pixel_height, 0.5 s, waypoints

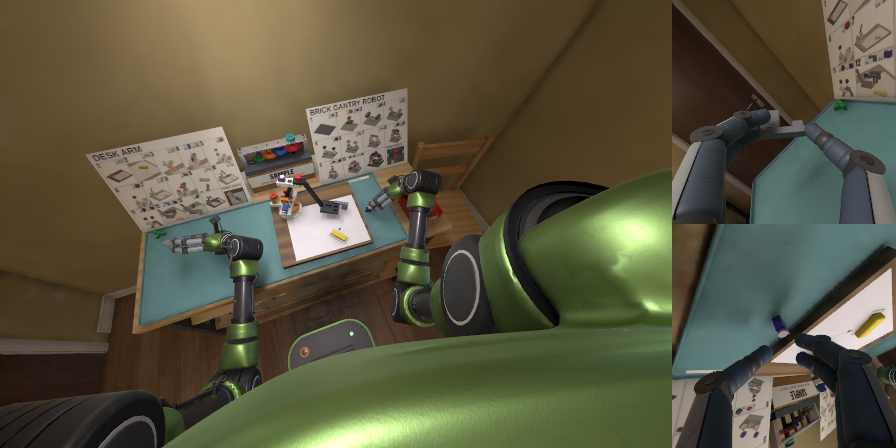R 149 705 501, -61 79 4, -39 -26 -88, 25, tips 0 -22 146, 12 20 147, -12 20 147. L -484 637 302, -100 -3 -1, -3 73 68, 42, tips 0 31 145, 12 -23 146, -12 -32 147. Base. Camera 771, 0 87 50, 100 0 0

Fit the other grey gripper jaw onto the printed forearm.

R373201064500500500499t500500500i500500500m500500500 L224228147412557544487t500496499i500498500m500509498 B500500500
